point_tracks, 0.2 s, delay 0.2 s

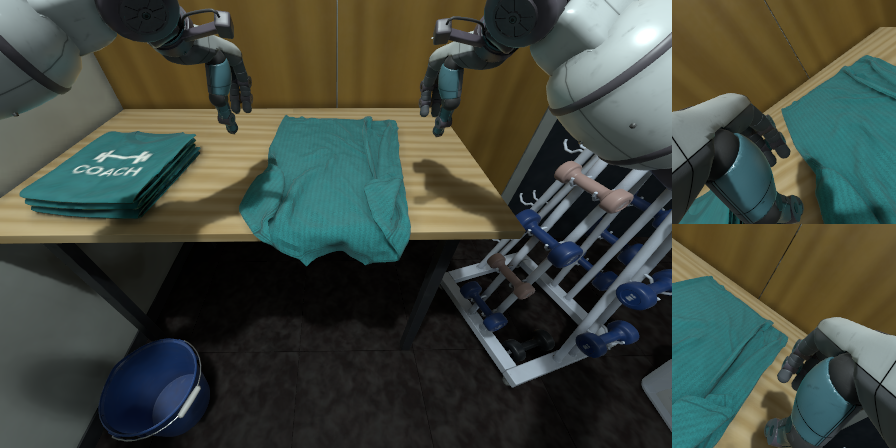R 200 -217 554, 0 62 79, -6 -79 62, 49, tips 21 23 153, 30 93 155, 5 93 155. L -197 -220 543, 1 61 80, -8 79 -60, 50, tips 21 -23 153, 30 -93 154, 6 -93 154. Base. Head -3 44. Camera 431, 0 -72 -69
0: (453.5, 50.2, 0.459)
1: (438.4, 125.8, 0.533)
2: (428.7, 107.2, 0.575)
3: (0.021, 0.023, 0.153)
4: (0.030, 0.093, 0.155)
5: (0.005, 0.093, 0.155)
10: (214.0, 44.7, 0.447)
11: (230.3, 122.7, 0.522)
12: (240.9, 103.3, 0.564)
13: (0.021, -0.023, 0.153)
14: (0.030, -0.093, 0.154)
15: (0.006, -0.093, 0.154)
base: (0.000, 0.000, 0.000)
head: (-0.052, 0.769)

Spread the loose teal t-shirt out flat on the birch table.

0: (453.2, 50.6, 0.461)
1: (438.1, 125.9, 0.534)
2: (428.5, 107.4, 0.577)
3: (0.022, 0.023, 0.153)
10: (214.3, 45.1, 0.449)
11: (230.5, 122.8, 0.523)
12: (241.1, 103.5, 0.565)
13: (0.021, -0.022, 0.153)
base: (0.055, -0.001, -0.008)
